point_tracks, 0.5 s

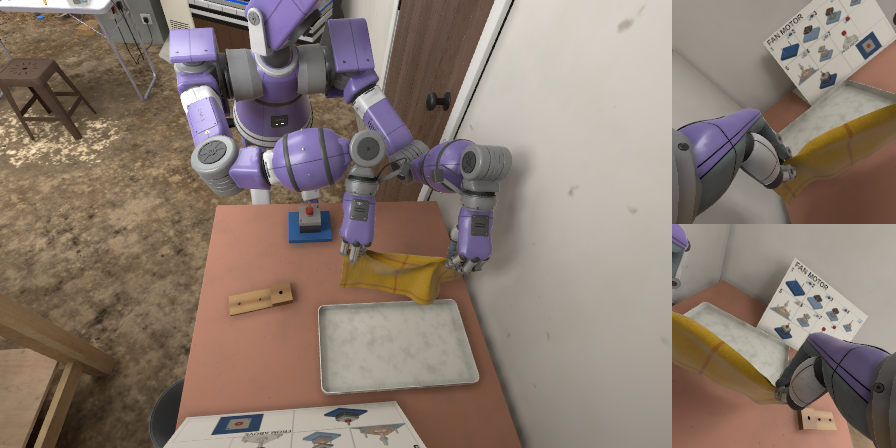R 48 59 708, -7 61 79, -12 78 -61, 2, tips 14 36 123, 18 49 125, 4 56 123, -12 48 122. L 252 86 704, -6 61 79, 3 -79 62, 1, tips 17 -31 124, 23 -46 124, 5 -48 125, -13 -47 122. Base. Camera 1564, 6 -60 -80
0: (365.0, 215.5, 0.613)
1: (357.5, 246.2, 0.715)
2: (356.8, 254.6, 0.701)
3: (0.014, 0.036, 0.123)
4: (0.018, 0.049, 0.125)
5: (0.004, 0.056, 0.123)
6: (-0.012, 0.048, 0.122)
10: (473.8, 229.8, 0.610)
11: (451.0, 259.0, 0.711)
12: (452.9, 267.5, 0.698)
13: (0.017, -0.031, 0.124)
14: (0.023, -0.046, 0.124)
15: (0.005, -0.048, 0.125)
16: (-0.013, -0.047, 0.122)
base: (0.000, 0.000, 0.000)

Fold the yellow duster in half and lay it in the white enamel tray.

0: (364.1, 214.0, 0.613)
1: (356.8, 245.3, 0.714)
2: (356.1, 253.0, 0.702)
3: (0.016, 0.051, 0.118)
4: (0.019, 0.037, 0.121)
10: (472.8, 228.2, 0.610)
11: (450.4, 258.0, 0.710)
12: (452.2, 265.9, 0.698)
13: (0.016, -0.048, 0.119)
14: (0.020, -0.037, 0.120)
15: (0.005, -0.042, 0.122)
16: (-0.013, -0.047, 0.121)
base: (0.004, 0.003, -0.012)
